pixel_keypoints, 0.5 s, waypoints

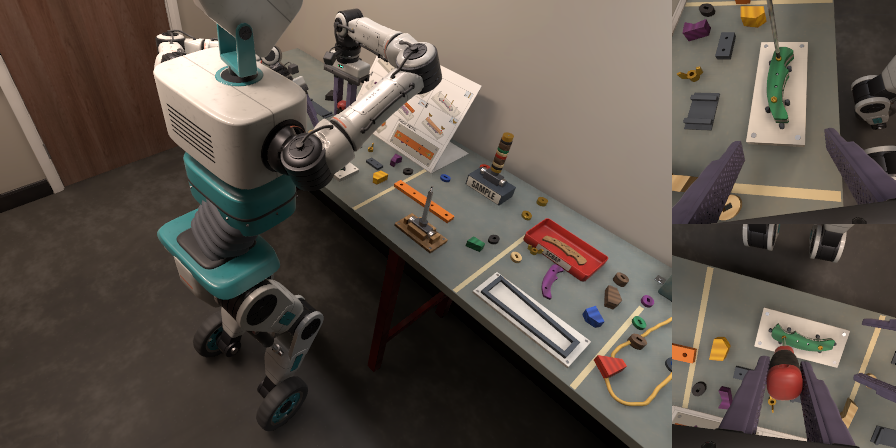R 22 -324 1324, -5 72 70, -73 -51 47, 33. L -95 -301 1480, 40 86 32, -63 52 -58, 90. Base. Camera 889, 5 -72 -70

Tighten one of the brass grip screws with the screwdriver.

R509277500506337504507333496 L454310500 B500500500
